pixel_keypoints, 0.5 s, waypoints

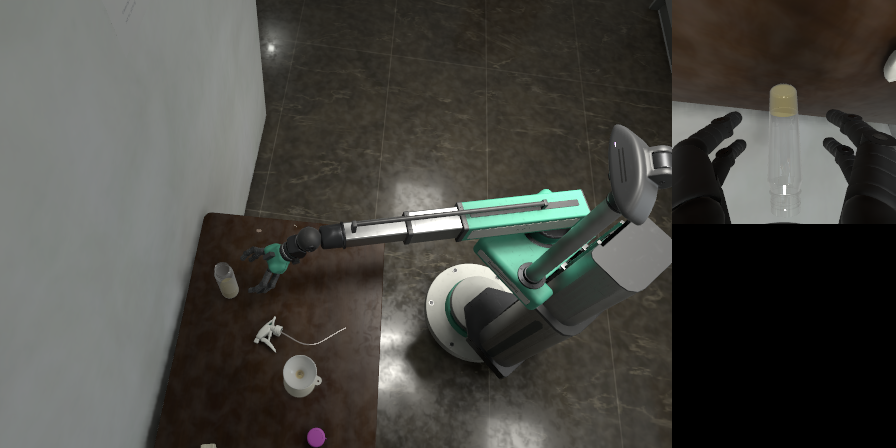R -267 159 1639, -76 46 45, 29 87 -40, 94, tips 18 -55 147, 18 55 146, -18 55 146, -18 -55 146. Camera 1667, 6 -43 -90

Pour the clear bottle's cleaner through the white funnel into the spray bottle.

R420557493392560493398602497t500506500i500490500m500490500r500510500
